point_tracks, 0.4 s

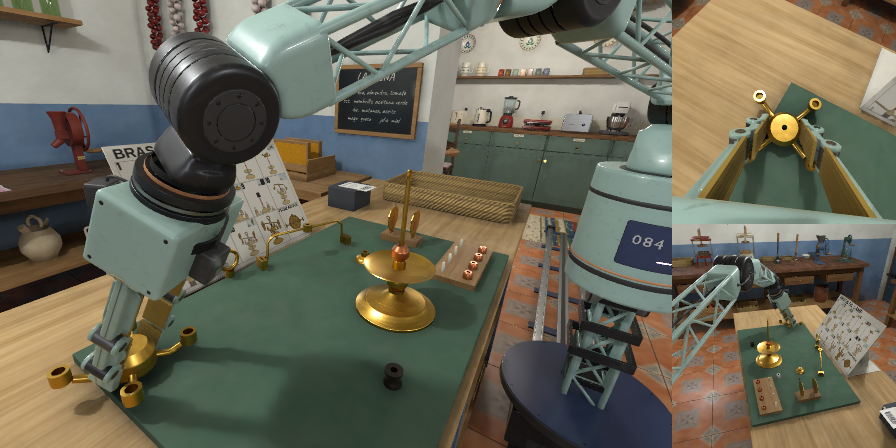R -261 160 414, -47 79 40, 22 -34 91, 55. Camera 355, 3 -94 -35
0: (152.2, 281.7, 0.365)
1: (103.6, 371.7, 0.379)
2: (151.1, 330.0, 0.448)

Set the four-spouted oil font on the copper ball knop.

0: (173.9, 238.4, 0.365)
1: (126.0, 332.1, 0.376)
2: (160.7, 298.9, 0.439)
